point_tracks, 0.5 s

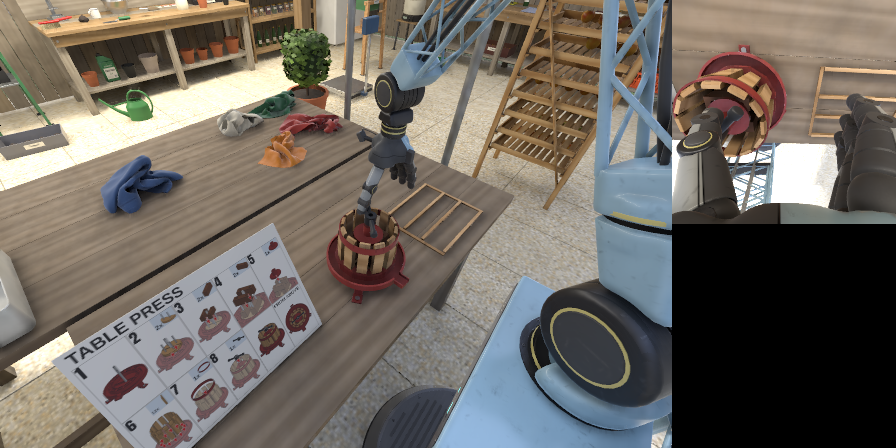R 135 -91 863, -1 72 70, 69 -50 52, 152, tips 0 -95 174, 30 91 178, 0 90 179, -30 90 179. Camera 744, 2 -72 -70
0: (388.8, 152.8, 0.779)
1: (363.5, 205.0, 0.818)
2: (401.2, 177.4, 0.908)
3: (0.000, -0.095, 0.174)
4: (0.030, 0.091, 0.178)
5: (0.000, 0.090, 0.179)
6: (-0.030, 0.090, 0.179)

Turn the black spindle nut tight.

0: (413.8, 164.6, 0.744)
1: (385.8, 218.4, 0.783)
2: (422.8, 188.2, 0.873)
3: (0.000, -0.092, 0.176)
5: (0.000, 0.090, 0.178)
6: (-0.030, 0.090, 0.178)
